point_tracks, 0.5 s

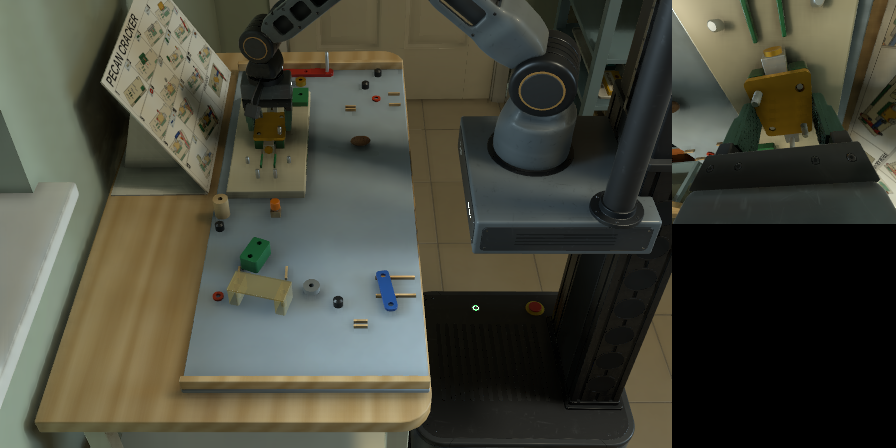R -133 -209 1588, 2 72 69, -100 1 2, 64. Base. Camera 1025, -2 -72 -70
0: (264.0, 69.0, 1.505)
1: (289.7, 119.6, 1.587)
2: (248.4, 120.2, 1.589)
base: (0.000, 0.000, 0.000)

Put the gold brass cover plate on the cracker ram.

0: (263.8, 67.6, 1.502)
1: (287.1, 118.4, 1.584)
2: (250.7, 119.0, 1.586)
